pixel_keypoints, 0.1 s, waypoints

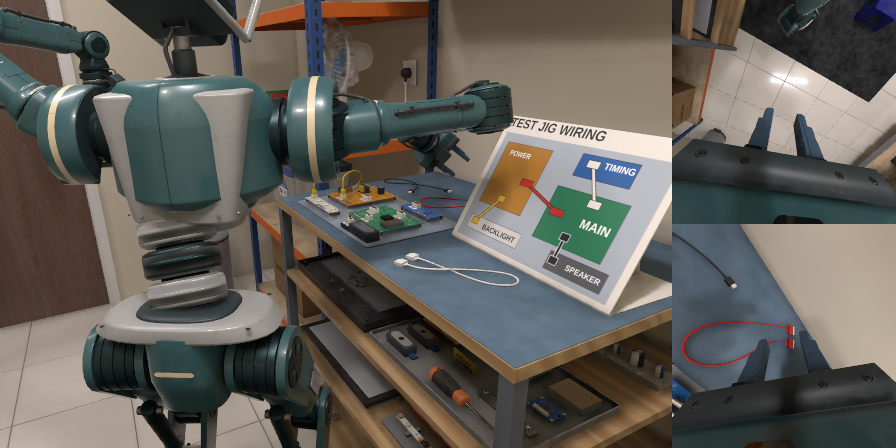R 324 -158 1326, 72 38 58, 63 -70 -33, 43. L -542 -202 1181, 4 94 33, -77 24 -60, 30. Base. Camera 424, -4 -94 -33

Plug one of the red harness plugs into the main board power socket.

R596385521619424516637406500 L263294500 B500500501
